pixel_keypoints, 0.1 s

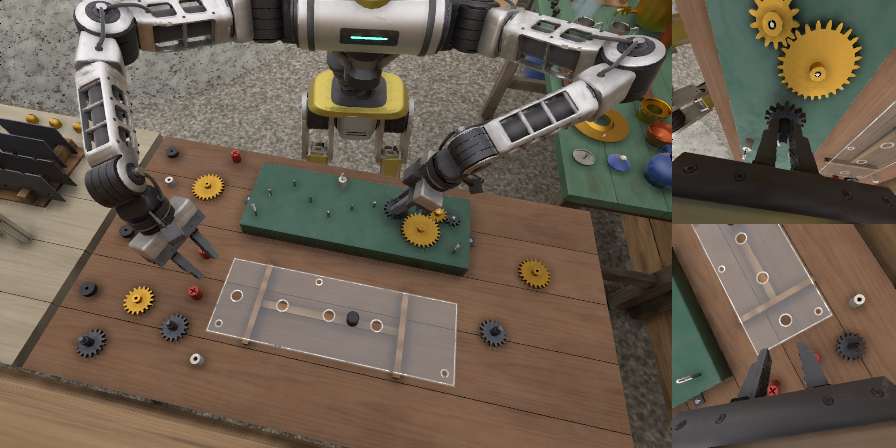R -246 72 666, 36 64 68, -47 75 -46, 34. L 132 -42 755, -43 37 83, -27 82 -50, 15. Base. Camera 1559, 2 -51 -86

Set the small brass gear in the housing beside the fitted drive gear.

R288506499346553495324587497 L598428501561475506562463495 B500500500
